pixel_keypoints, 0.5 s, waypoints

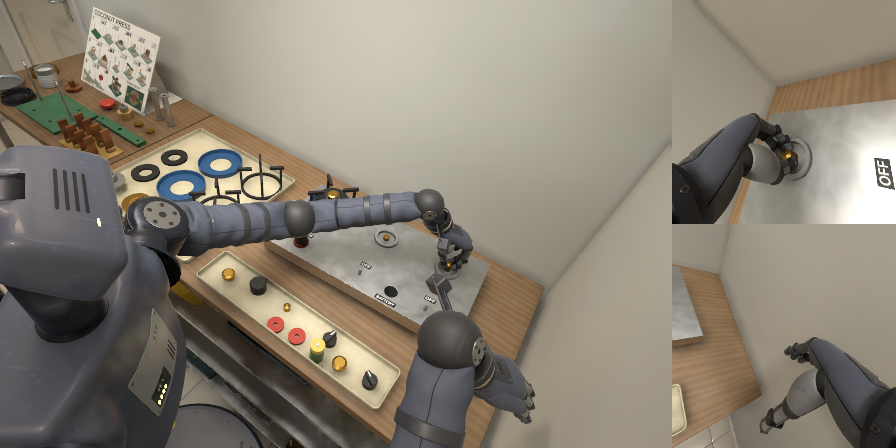R 216 264 612, -9 70 71, 99 2 11, 96, tips 15 -12 123, 21 106 124, 4 106 125, -13 107 122, -28 104 102. L 299 105 1050, -9 70 71, -99 -2 -11, 6, tips 21 -36 124, 24 -60 125, 5 -55 124, -10 -42 56, -22 -42 51. Base. Camera 871, 9 -70 -71

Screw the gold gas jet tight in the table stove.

R668700499 L625511501607557501614557500t488481491i497512495m501503498r499499499l501501501 B500500500
